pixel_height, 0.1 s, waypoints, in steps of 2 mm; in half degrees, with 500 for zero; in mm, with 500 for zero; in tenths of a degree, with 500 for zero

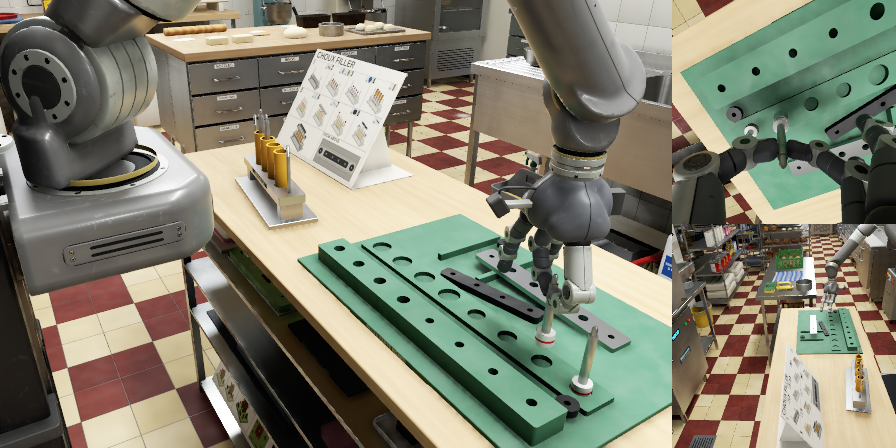R 284 416 642, 0 100 1, -5 -1 100, 5, tips 0 -17 157, 30 96 175, 0 11 159, -30 98 175. Base. Camera 1375, 0 44 90, 100 0 0

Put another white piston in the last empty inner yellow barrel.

R537274490499500500495t500510494i500500500m500482489r500500500 B500500501
